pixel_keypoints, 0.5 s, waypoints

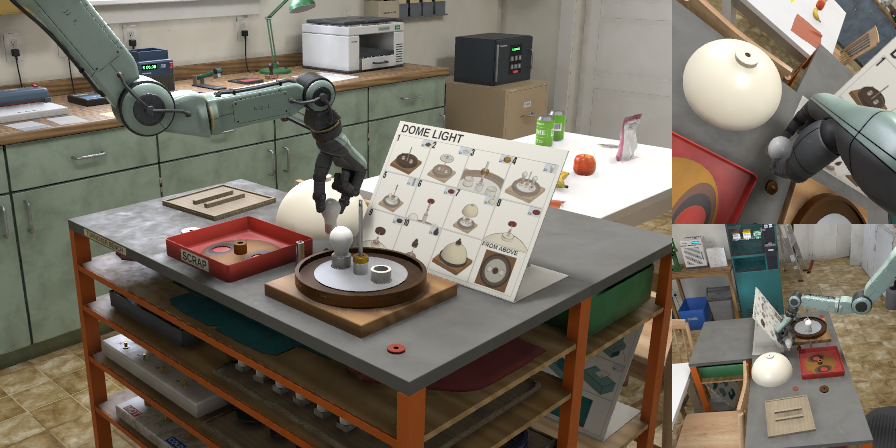R -10 -41 1725, -18 97 14, 73 4 69, 21, tips 20 28 148, 20 84 150, 8 52 78, -13 50 69. Base. Camera 606, -1 -95 -31

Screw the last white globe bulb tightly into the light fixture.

R538377458528463456533463454t501511498i502489498m500503499r500501499 B500500500
